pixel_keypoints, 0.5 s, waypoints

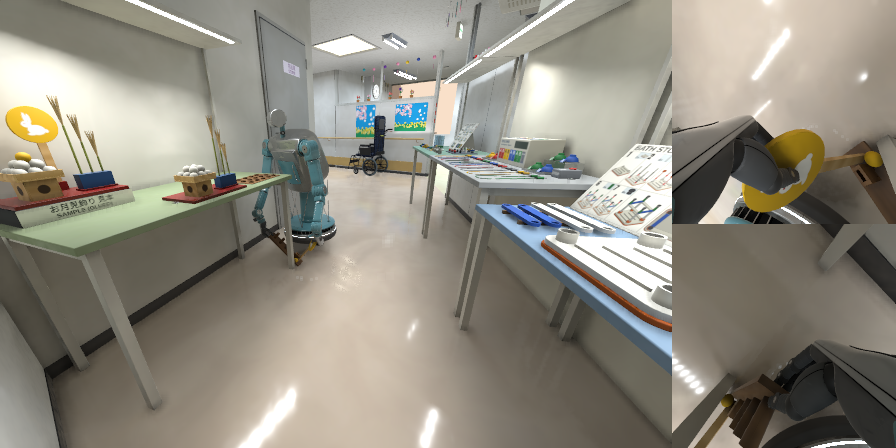R -526 99 1988, 83 54 -16, -39 75 54, 7, tips 15 32 124, 22 53 125, 5 56 125. L -166 146 1835, -53 25 81, -73 -63 -28, 3, tips 15 -35 124, 16 -53 126, 4 -52 124. Base. Camera 1036, -1 -93 -37

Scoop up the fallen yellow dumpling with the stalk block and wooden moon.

R425505499437516501437517496t507533485i497480491m500491496 L486522499477525499478527497t502476491i503519492m500504498
